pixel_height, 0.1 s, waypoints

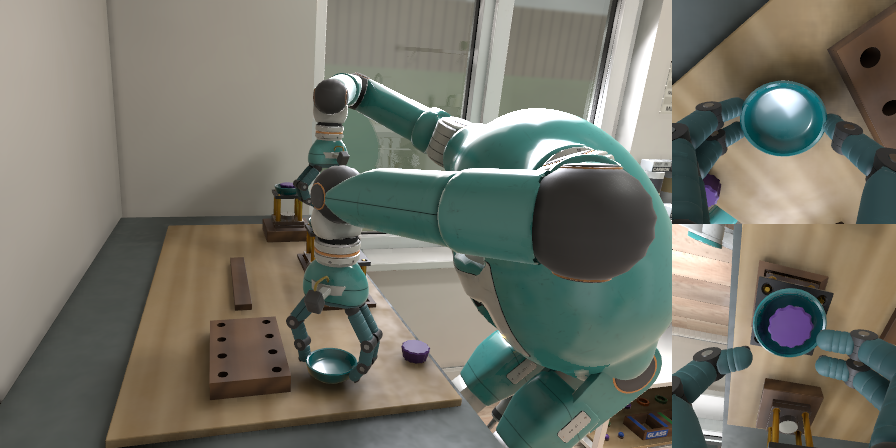R -9 261 1040, 0 100 0, -88 0 -48, 48, tips 0 -33 130, 12 32 131, -12 32 130. L 13 368 593, 0 100 -1, -91 1 40, 64, tips 0 41 146, 12 -40 146, -12 -40 147. Base. Camera 407, 1 28 96, 100 -5 0

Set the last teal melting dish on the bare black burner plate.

R325205146501500499501t500501500i500499500m500499500 L331351049501499499485t500493500i500505499m500507500 B501501500
